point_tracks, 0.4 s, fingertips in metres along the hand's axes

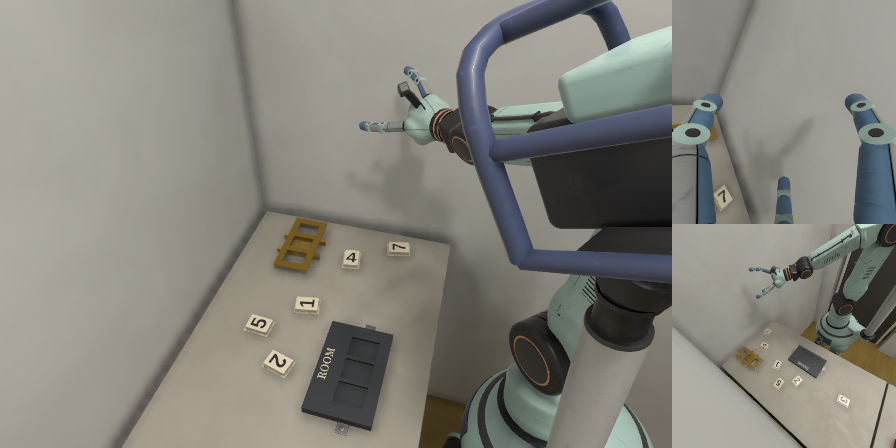R 131 -232 977, -41 -35 84, 88 -41 25, 142, tips 0 -82 147, 71 41 147, -71 41 147. Base. Camera 920, -2 -74 -67
0: (431.8, 120.9, 0.877)
1: (364.4, 124.9, 0.957)
2: (430.3, 97.4, 0.998)
3 thumb: (0.000, -0.082, 0.147)
4 index: (0.071, 0.041, 0.147)
5 middle: (-0.071, 0.041, 0.147)
base: (0.000, 0.000, 0.000)

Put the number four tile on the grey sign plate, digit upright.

0: (408.0, 127.4, 0.902)
1: (353.2, 141.2, 0.995)
2: (410.1, 132.9, 1.037)
3 thumb: (0.000, -0.066, 0.146)
4 index: (0.056, 0.032, 0.146)
5 middle: (-0.056, 0.032, 0.146)
